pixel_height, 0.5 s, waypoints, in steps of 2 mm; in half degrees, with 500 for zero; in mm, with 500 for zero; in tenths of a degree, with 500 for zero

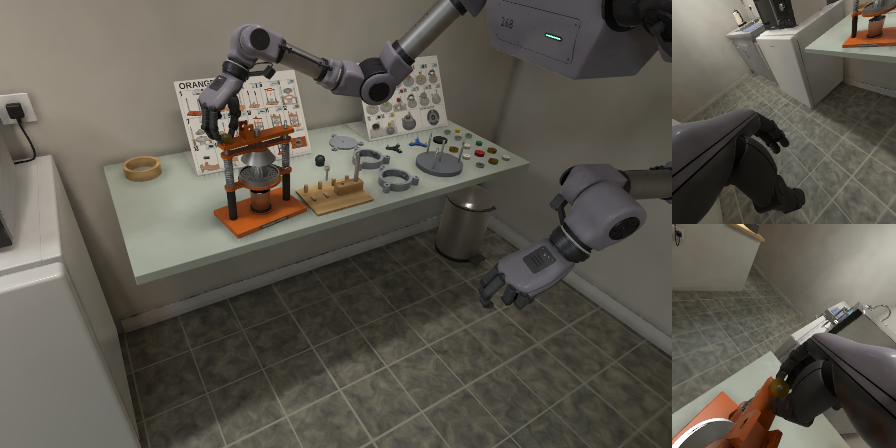R -246 433 951, 0 100 0, -64 1 -76, 20, tips 14 29 124, 22 65 125, 5 62 125, -11 40 61, -27 38 55. L 344 531 548, 8 98 19, 96 -12 25, 59, tips 15 -9 124, 24 -84 125, 5 -84 126, -11 -40 66, -27 -37 60. Base. Camera 1479, 3 58 81, 100 -6 0

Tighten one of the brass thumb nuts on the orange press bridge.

R223135523500620501485t502515496i499492498m500494498r500501496l500500498 L505293474500500500499t500500500i500500500m500500500r500499499l500500500 B500500500
